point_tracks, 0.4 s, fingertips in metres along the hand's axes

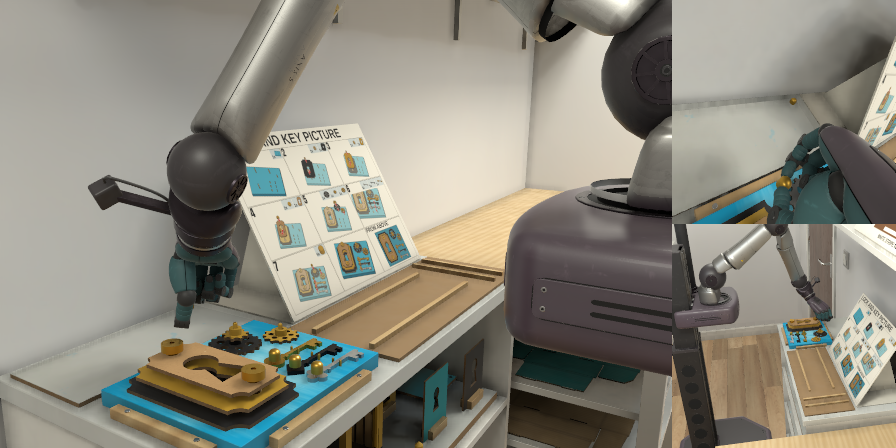R -184 122 778, -14 97 20, -11 -22 97, 3, tips 18 34 106, 19 58 108, 6 45 65, -10 43 57, -22 41 53. Base. Camera 346, 0 -98 -22
0: (193.6, 228.1, 0.754)
1: (182.7, 327.1, 0.767)
2: (184.9, 320.1, 0.789)
3 thumb: (0.018, 0.034, 0.106)
4 index: (0.019, 0.058, 0.108)
5 middle: (0.006, 0.045, 0.065)
6 ring: (-0.010, 0.043, 0.057)
7 little: (-0.022, 0.041, 0.053)
base: (0.000, 0.000, 0.000)

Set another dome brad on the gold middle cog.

0: (288.6, 224.0, 0.807)
1: (277.3, 316.4, 0.821)
2: (276.9, 310.9, 0.841)
3 thumb: (0.018, 0.036, 0.105)
4 index: (0.019, 0.055, 0.106)
5 middle: (0.006, 0.044, 0.065)
6 ring: (-0.010, 0.042, 0.057)
7 little: (-0.021, 0.040, 0.053)
